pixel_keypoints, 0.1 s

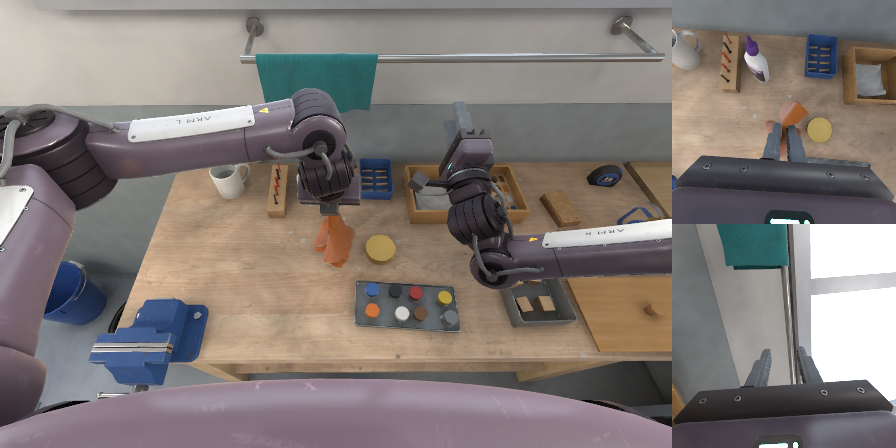R 219 -196 559, 0 -92 40, 0 -40 -92, 36. L -7 -48 645, 4 14 99, 100 2 -4, 8. Base. Head 0 56. Camera 740, 0 -55 -83

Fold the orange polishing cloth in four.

R628422501 L479449465490470472480469472 B500500500
